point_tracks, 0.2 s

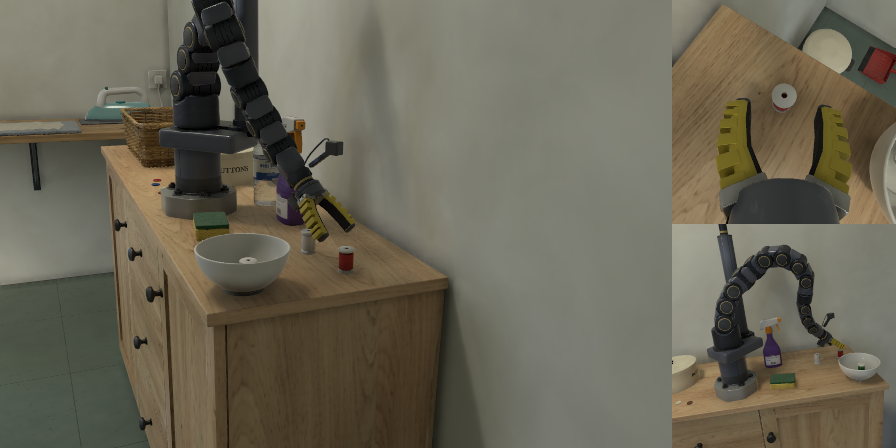R -4 6 1143, 55 80 -23, -62 21 -75, 54. Camera 412, 3 -96 -29
0: (295.1, 171.7, 1.171)
1: (345.7, 221.9, 1.171)
2: (318.8, 231.1, 1.115)

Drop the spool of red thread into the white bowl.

0: (299.5, 180.9, 1.169)
1: (349.9, 231.3, 1.169)
2: (323.7, 240.7, 1.114)
